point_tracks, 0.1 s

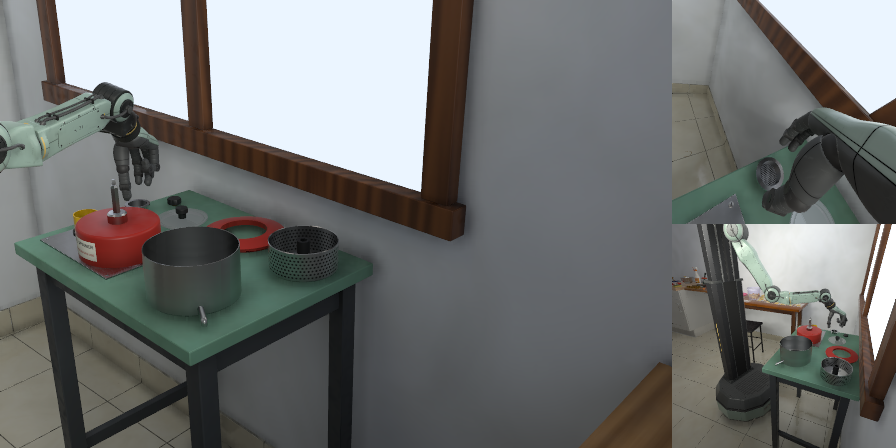R -472 -91 1736, -2 92 40, 14 -39 91, 78, tips 20 8 149, 31 105 150, 8 105 150, -13 48 79. Base. Camera 665, 1 -92 -39
0: (129.9, 135.1, 1.688)
1: (126.1, 191.7, 1.691)
2: (142.2, 177.3, 1.780)
3: (0.020, 0.008, 0.149)
4: (0.031, 0.105, 0.150)
5: (0.008, 0.105, 0.150)
6: (-0.013, 0.048, 0.079)
base: (0.000, 0.000, 0.000)

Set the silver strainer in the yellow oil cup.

0: (130.8, 139.2, 1.693)
1: (127.6, 195.7, 1.698)
2: (143.7, 180.5, 1.787)
